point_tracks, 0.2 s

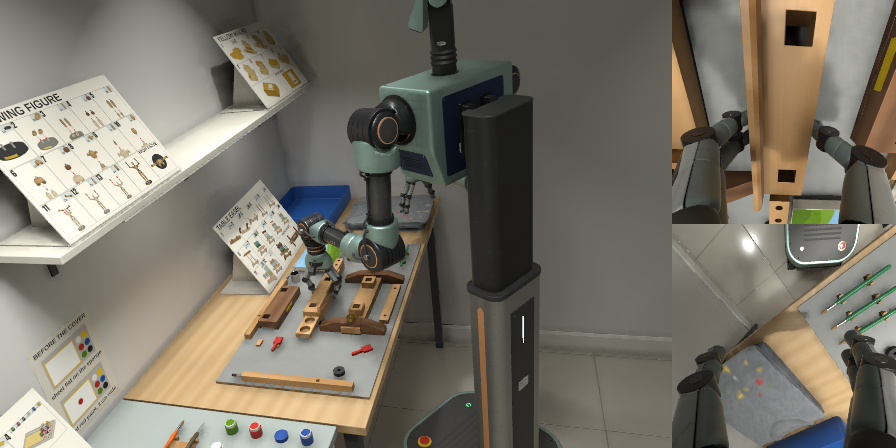R 303 -80 2022, 15 89 42, -77 37 -51, 126, tips 0 -75 146, 12 74 147, -12 74 147. L -39 216 1786, 14 89 43, -95 0 33, 52, tips 0 35 145, 12 -34 146, -12 -34 147. Base. Camera 992, -15 -89 -42
0: (414.6, 170.5, 1.971)
1: (431.2, 194.1, 2.059)
2: (403.4, 208.2, 1.984)
3: (0.000, -0.075, 0.146)
4: (0.012, 0.074, 0.147)
5: (-0.012, 0.074, 0.147)
10: (317.2, 257.8, 1.735)
11: (312.7, 289.4, 1.798)
12: (333.6, 290.4, 1.774)
13: (0.000, 0.035, 0.145)
14: (0.012, -0.034, 0.146)
15: (-0.012, -0.034, 0.147)
base: (0.000, 0.000, 0.000)

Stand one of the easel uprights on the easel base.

0: (414.7, 170.5, 1.971)
1: (431.2, 194.2, 2.059)
2: (403.5, 208.2, 1.984)
10: (317.6, 258.9, 1.738)
11: (315.2, 290.7, 1.797)
12: (331.7, 291.5, 1.779)
13: (0.000, 0.010, 0.138)
14: (0.012, -0.015, 0.142)
15: (-0.012, -0.014, 0.142)
base: (0.000, 0.000, -0.001)
